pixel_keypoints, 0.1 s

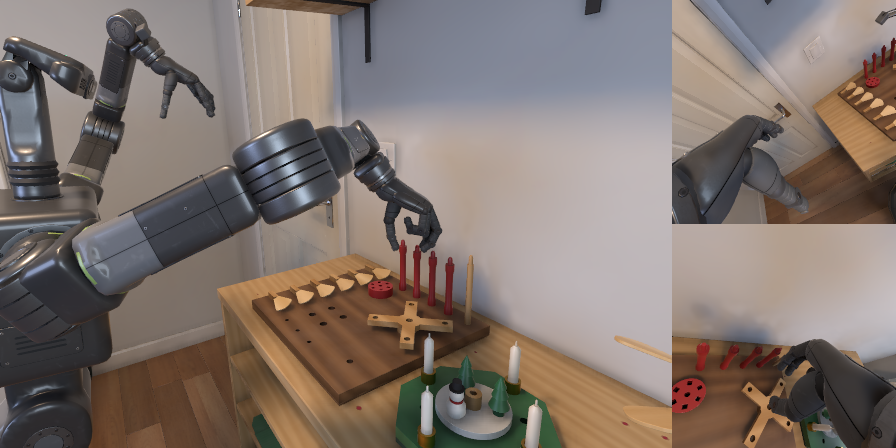R 145 39 778, 3 96 27, 100 -1 -7, 39, tips 15 20 124, 24 74 125, 6 74 125, -10 40 66, -21 39 59. L -378 -283 1006, 4 96 27, -86 17 -49, 96, tips 15 12 123, 21 -106 124, 4 -106 125, -13 -107 122, -28 -104 102. Base. Camera 437, -4 -96 -27

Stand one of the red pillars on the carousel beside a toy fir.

R569433573557517568581516572t500501500i500500500m500501500r500500500l500500500 L345258501 B500500500
